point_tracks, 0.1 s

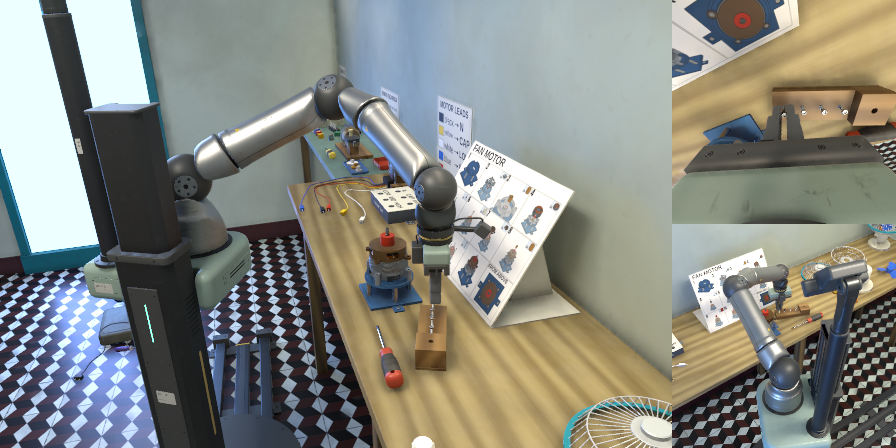R 196 141 1084, 6 92 38, -12 38 -92, 7. Base. Camera 610, -7 -92 -38
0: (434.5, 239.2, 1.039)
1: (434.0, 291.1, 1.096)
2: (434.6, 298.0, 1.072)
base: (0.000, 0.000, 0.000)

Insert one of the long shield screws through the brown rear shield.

0: (432.9, 227.6, 1.035)
1: (432.6, 281.3, 1.089)
2: (432.9, 286.2, 1.071)
